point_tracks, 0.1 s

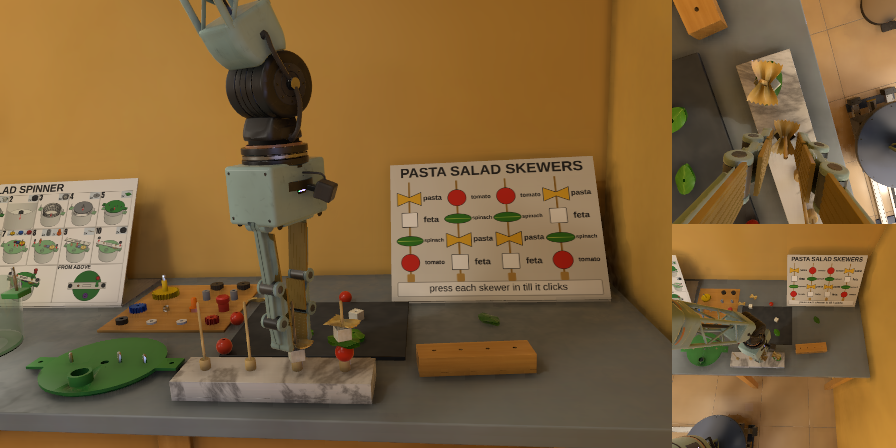R -65 150 803, 7 97 21, -55 21 -81, 30. Base. Camera 404, -6 -98 -21
0: (282.4, 246.5, 0.777)
1: (300.1, 321.1, 0.823)
2: (278.8, 333.7, 0.783)
base: (0.000, 0.000, 0.000)

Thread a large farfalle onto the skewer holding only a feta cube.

0: (282.6, 247.9, 0.778)
1: (303.3, 320.5, 0.829)
2: (275.4, 337.1, 0.777)
